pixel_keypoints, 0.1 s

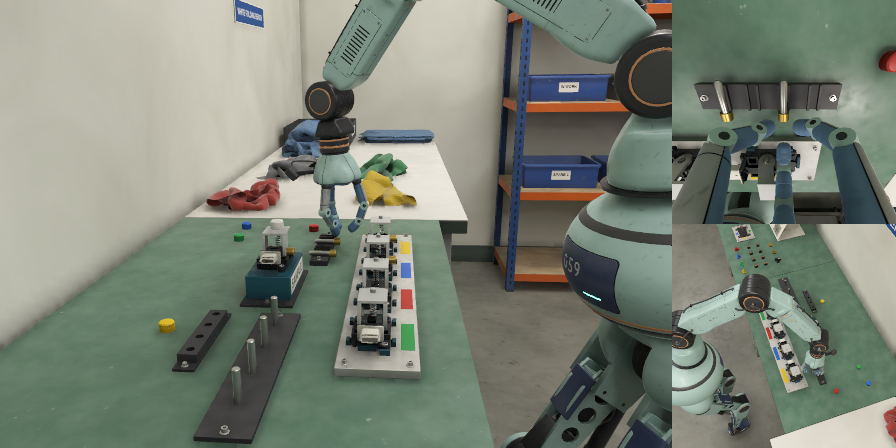R 12 3 1168, 9 96 26, 59 -26 77, 24, tips 0 -20 147, 18 10 147, -17 10 146. Base. Camera 364, -2 -96 -27

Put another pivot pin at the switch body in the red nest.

R499416500t500500500i500500500m500500500
